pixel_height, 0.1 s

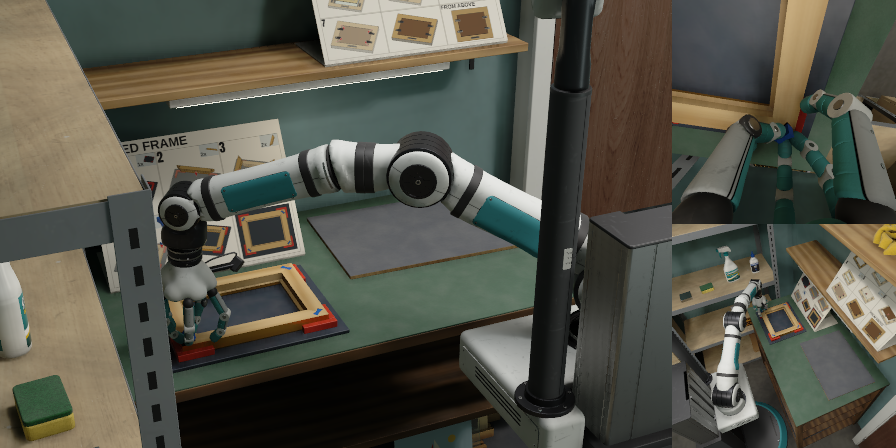R -287 926 1461, -6 100 0, -40 -2 -92, 10, tips 0 -11 143, 44 -17 147, 8 12 148, -7 12 148, -43 -14 147. Base. Camera 976, -1 44 90, 100 2 0

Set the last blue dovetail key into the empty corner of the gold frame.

R187330053502500499498t500502500i499503500m499499500r500499500l500500500 B500500500
